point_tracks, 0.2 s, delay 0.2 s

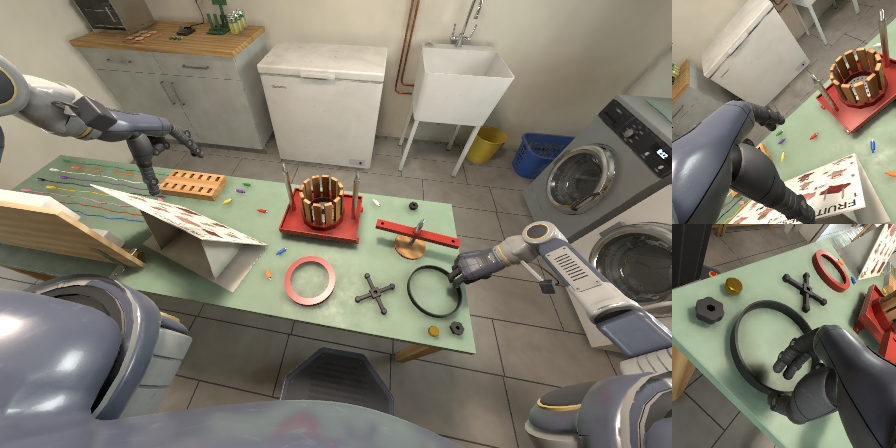R 386 178 688, 0 59 81, -100 7 -5, 21, tips 15 28 125, 24 65 125, 6 65 125, -10 40 66, -22 39 59. L -319 -110 447, 0 59 81, -33 77 -56, 96, tips 15 12 123, 23 -106 124, 6 -106 125, -10 -40 66, -21 -39 60. Base. Camera 1471, 0 -59 -81
0: (481.4, 263.8, 0.591)
1: (467.3, 280.4, 0.689)
2: (454.2, 281.5, 0.687)
3: (0.015, 0.028, 0.125)
4: (0.024, 0.065, 0.125)
5: (0.006, 0.065, 0.125)
6: (-0.010, 0.040, 0.066)
7: (-0.022, 0.039, 0.059)
10: (130.9, 107.7, 0.350)
11: (152.8, 187.8, 0.415)
12: (194.9, 151.0, 0.479)
13: (0.015, 0.012, 0.123)
14: (0.023, -0.106, 0.124)
15: (0.006, -0.106, 0.125)
16: (-0.010, -0.040, 0.066)
17: (-0.021, -0.039, 0.060)
base: (0.000, 0.000, 0.000)

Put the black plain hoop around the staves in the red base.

0: (481.4, 264.0, 0.591)
1: (467.2, 280.5, 0.689)
2: (454.0, 281.7, 0.687)
3: (0.015, 0.029, 0.125)
7: (-0.021, 0.039, 0.059)
10: (131.1, 107.8, 0.350)
11: (154.0, 186.9, 0.416)
12: (194.1, 151.8, 0.478)
14: (0.019, -0.106, 0.124)
15: (0.005, -0.073, 0.119)
